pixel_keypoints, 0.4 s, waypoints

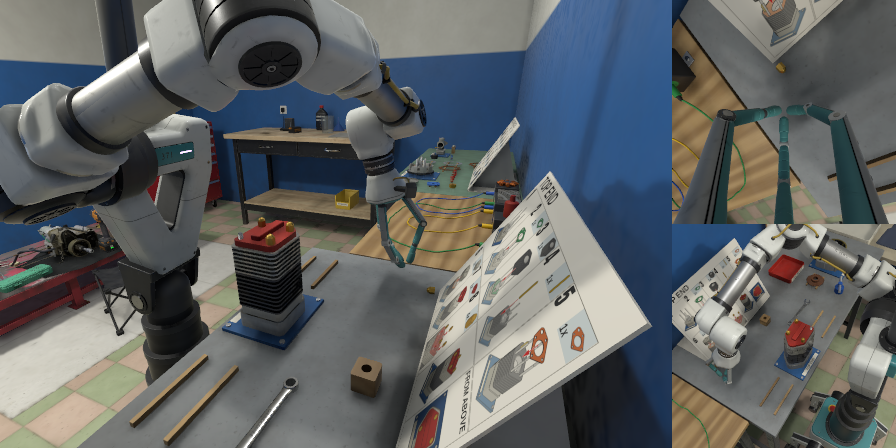R 147 78 739, 29 90 33, -96 26 12, 9, tips 0 -11 199, 10 6 200, -10 5 200. Camera 392, -2 -93 -36

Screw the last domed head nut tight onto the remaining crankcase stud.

R550478489571546504555555496t500500500i500500501m500500500
